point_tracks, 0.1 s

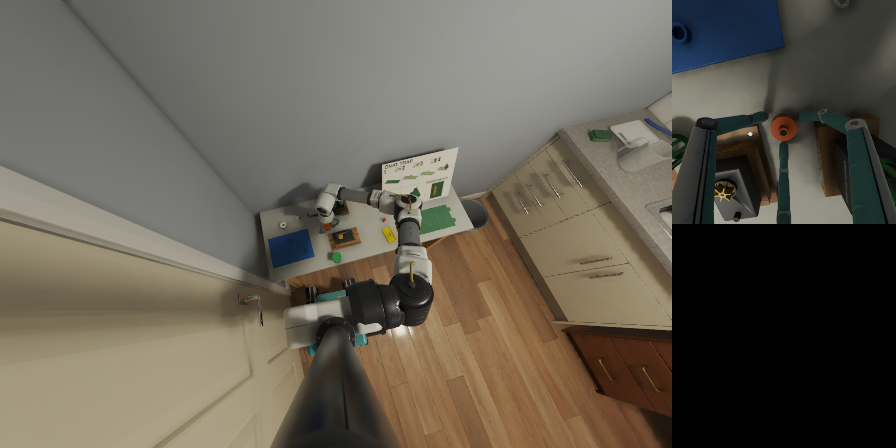R -51 15 1275, 0 36 93, 43 -84 32, 55, tips 0 -34 199, 29 17 200, -29 16 199. Camera 1211, 0 -36 -93
0: (325.2, 217.6, 1.163)
1: (323.1, 231.2, 1.263)
2: (329.0, 220.1, 1.287)
3: (0.000, -0.034, 0.199)
4: (0.029, 0.017, 0.200)
5: (-0.029, 0.016, 0.199)

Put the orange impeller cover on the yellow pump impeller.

0: (325.2, 217.6, 1.163)
1: (323.6, 230.2, 1.265)
2: (328.5, 221.1, 1.285)
3: (0.000, -0.026, 0.199)
4: (0.021, 0.012, 0.200)
5: (-0.022, 0.012, 0.199)
